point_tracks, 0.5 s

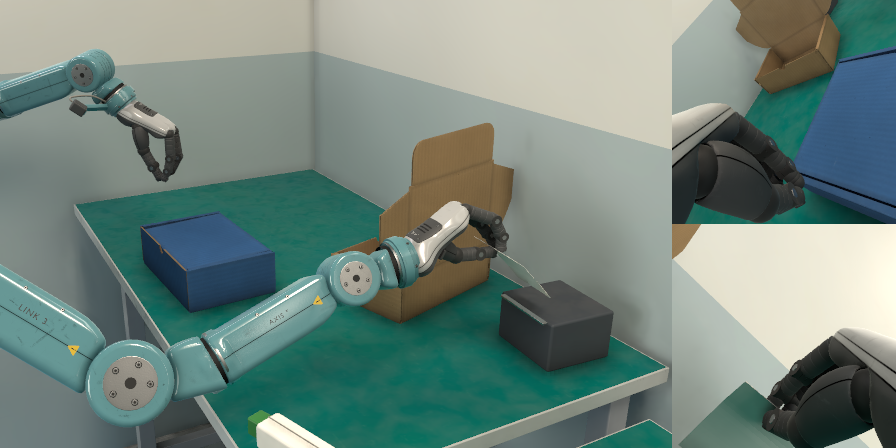R 210 32 1040, 81 32 50, 43 -89 -13, 0, tips 16 42 123, 22 53 125, 5 53 124. L -323 -93 1425, 7 94 34, -100 4 9, 0, tips 15 -43 124, 21 -53 125, 4 -50 125. Base. Camera 1374, 0 -94 -35
0: (423.8, 218.2, 0.980)
1: (486.8, 253.2, 1.041)
2: (493.6, 240.1, 1.039)
3: (0.016, 0.042, 0.123)
4: (0.022, 0.053, 0.125)
5: (0.005, 0.053, 0.124)
10: (150.5, 109.0, 1.384)
11: (155.2, 173.2, 1.426)
12: (165.8, 172.7, 1.424)
13: (0.015, -0.043, 0.124)
14: (0.021, -0.053, 0.125)
15: (0.004, -0.050, 0.125)
base: (0.000, 0.000, 0.000)

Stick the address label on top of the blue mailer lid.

0: (424.5, 218.6, 0.980)
1: (487.6, 253.5, 1.041)
2: (494.4, 240.3, 1.038)
3: (0.017, 0.053, 0.119)
4: (0.021, 0.043, 0.121)
5: (0.005, 0.049, 0.123)
10: (150.5, 108.9, 1.384)
11: (155.2, 173.2, 1.426)
12: (165.7, 172.6, 1.424)
13: (0.015, -0.046, 0.123)
14: (0.021, -0.051, 0.124)
15: (0.004, -0.048, 0.124)
